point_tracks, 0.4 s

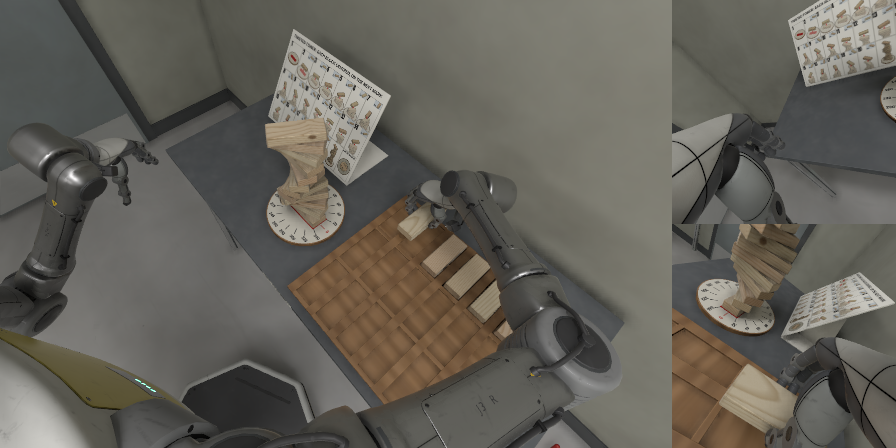R 224 -19 888, 0 52 86, -63 -67 40, 44, tips 14 20 134, 26 80 135, 7 80 135, -11 43 65. L -462 -105 804, -1 52 85, -11 85 -52, 104, tips 9 10 133, 25 -112 135, 6 -113 135, -11 -113 131. Base. Camera 1587, 1 -52 -86
0: (432.4, 188.1, 0.786)
1: (430.1, 224.1, 0.875)
2: (412.1, 207.9, 0.901)
3: (0.014, 0.020, 0.134)
4: (0.026, 0.080, 0.135)
5: (0.007, 0.080, 0.135)
6: (-0.011, 0.043, 0.065)
10: (111.1, 141.6, 0.702)
11: (128.0, 199.8, 0.772)
12: (149.7, 158.9, 0.836)
13: (0.009, 0.010, 0.133)
14: (0.025, -0.112, 0.135)
15: (0.006, -0.113, 0.135)
16: (-0.011, -0.113, 0.131)
base: (0.000, 0.000, 0.000)

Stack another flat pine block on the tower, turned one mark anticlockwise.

0: (425.6, 156.9, 0.711)
1: (421.1, 198.0, 0.804)
2: (406.5, 184.5, 0.824)
3: (0.014, 0.034, 0.132)
4: (0.025, 0.074, 0.134)
5: (0.007, 0.072, 0.134)
6: (-0.011, 0.045, 0.061)
10: (111.2, 141.5, 0.702)
11: (128.1, 199.7, 0.772)
12: (149.8, 158.8, 0.837)
